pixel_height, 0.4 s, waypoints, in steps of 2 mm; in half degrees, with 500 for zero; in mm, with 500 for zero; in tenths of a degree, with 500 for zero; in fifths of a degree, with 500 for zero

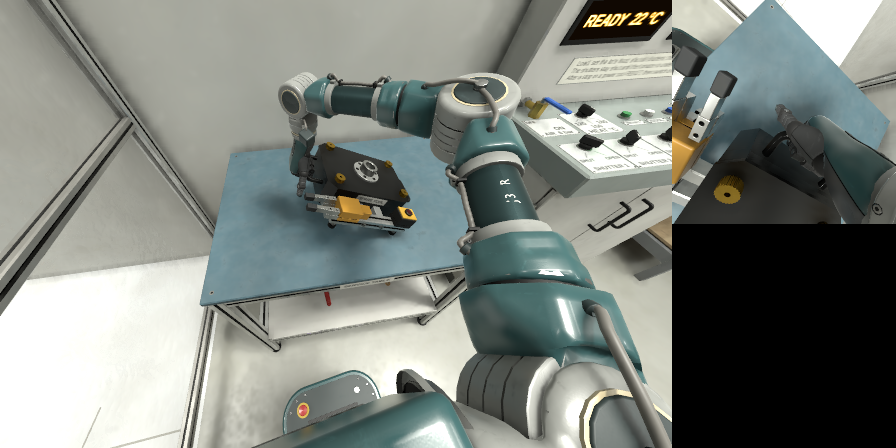R -44 425 486, 56 82 11, -81 58 -13, 0, tips 65 96 80, 23 46 55, 5 45 53, -13 44 53, -28 42 57. Base. Head -17 52. Camera 1374, 0 79 61, 100 0 0

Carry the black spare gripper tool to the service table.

R308195445504500502500t500500500i500502500m500502499r500501498l499500499 B500500500
